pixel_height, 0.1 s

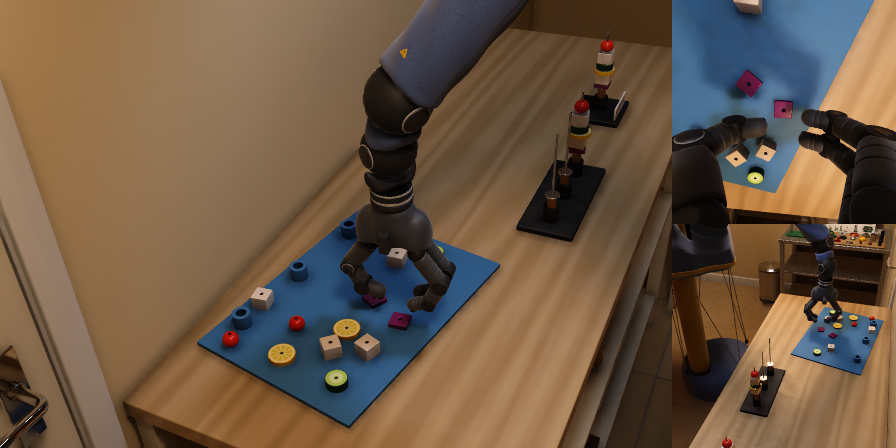R 27 835 964, 1 100 0, 93 -1 -36, 38, tips 0 -31 159, 15 30 161, -15 29 160. Base. Camera 897, -5 58 81, 100 8 0

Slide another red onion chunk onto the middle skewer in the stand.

R398310036500499501501t500500500i500499500m500500500 B500500500
